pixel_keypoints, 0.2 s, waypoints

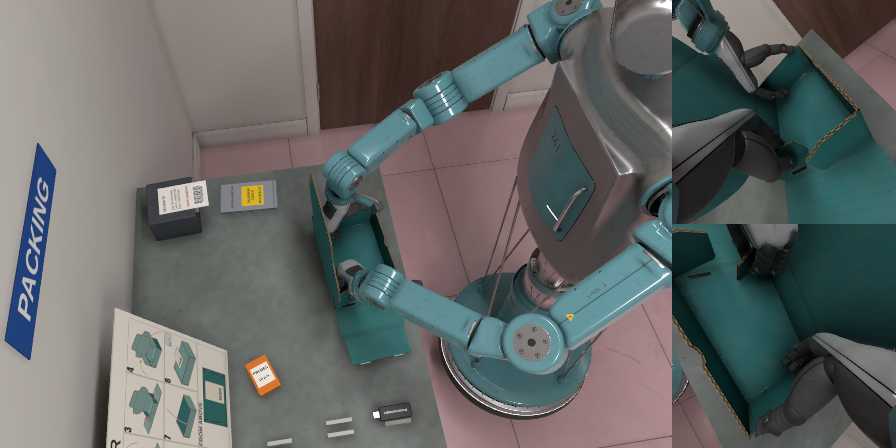R 33 -5 1399, 44 10 89, -73 63 28, 79, tips 13 -4 124, 21 90 126, 4 90 125. L 29 155 1309, -11 60 79, 50 72 -48, 0, tips 16 -41 123, 18 -54 125, 4 -53 124. Base. Camera 1211, -2 -55 -84

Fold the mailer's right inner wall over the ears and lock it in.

R491487511526482514500515508t506531498i500500500m500500500 L519559502515611500509598503t501479491i501516493m501506497 B500500500
